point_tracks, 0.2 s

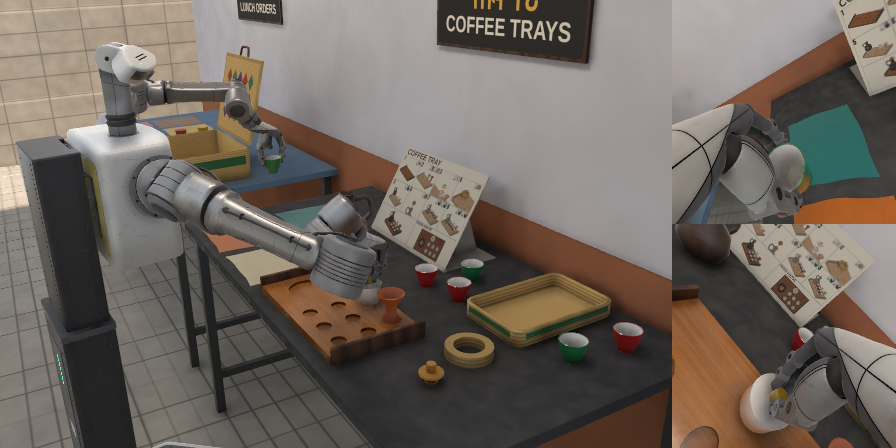R 85 136 1706, 6 94 34, 70 -28 66, 10, tips 16 34 134, 26 60 135, 7 59 136, -11 46 62. L -213 -214 2217, 5 93 36, -70 29 -65, 49, tips 13 -17 134, 26 -81 136, 7 -83 135, -11 -47 60. Base. Camera 828, -4 -93 -36
0: (366.1, 232.4, 1.665)
1: (364.1, 277.9, 1.696)
2: (371.9, 274.0, 1.716)
3: (0.016, 0.034, 0.134)
4: (0.026, 0.060, 0.135)
5: (0.007, 0.059, 0.136)
6: (-0.011, 0.046, 0.062)
10: (268.3, 123.7, 2.174)
11: (263.2, 161.4, 2.194)
12: (279.0, 156.8, 2.240)
13: (0.013, -0.017, 0.134)
14: (0.026, -0.081, 0.136)
15: (0.007, -0.083, 0.135)
16: (-0.011, -0.047, 0.060)
base: (0.000, 0.000, 0.000)

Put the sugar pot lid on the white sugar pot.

0: (366.0, 232.4, 1.665)
1: (364.3, 277.8, 1.697)
2: (371.6, 274.2, 1.715)
10: (268.2, 123.5, 2.173)
11: (264.8, 160.8, 2.199)
12: (277.3, 157.1, 2.234)
13: (0.013, -0.027, 0.133)
14: (0.025, -0.078, 0.135)
15: (0.007, -0.078, 0.134)
